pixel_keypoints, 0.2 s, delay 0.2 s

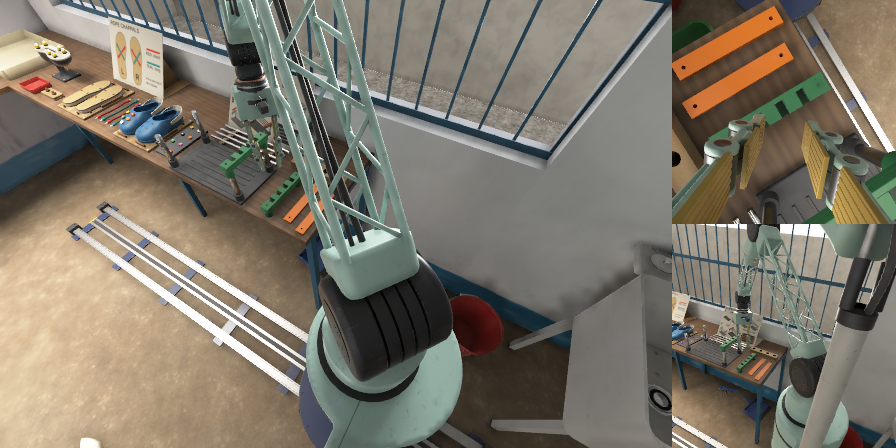R -227 -216 975, 5 74 67, -94 26 -22, 43. Base. Camera 843, 0 -58 -81

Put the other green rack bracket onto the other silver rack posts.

R441366539448420512431414532 B500500500
